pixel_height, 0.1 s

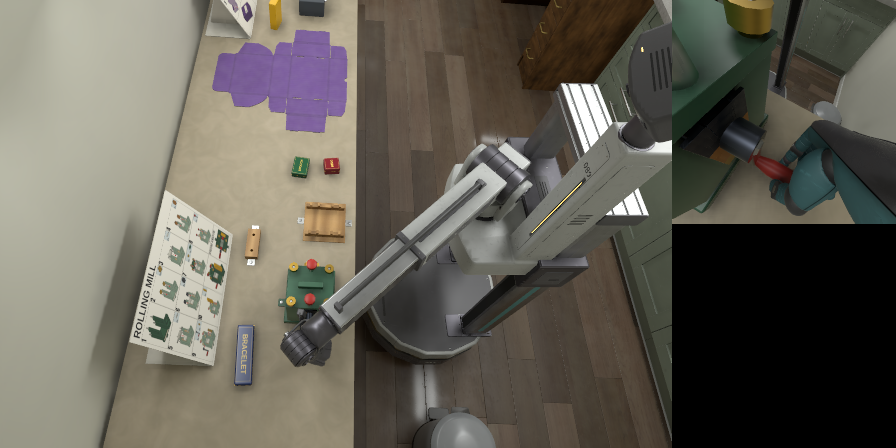R 4 1340 317, -39 88 27, 91 41 -2, 1, tips 15 32 122, 16 62 122, 6 34 82, -9 30 75, -17 31 66. Base. Camera 1370, 6 88 47, 100 -6 0

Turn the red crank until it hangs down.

R308342031500500500499t503523490i504477492m501498496r500499497l501499496 B500500500
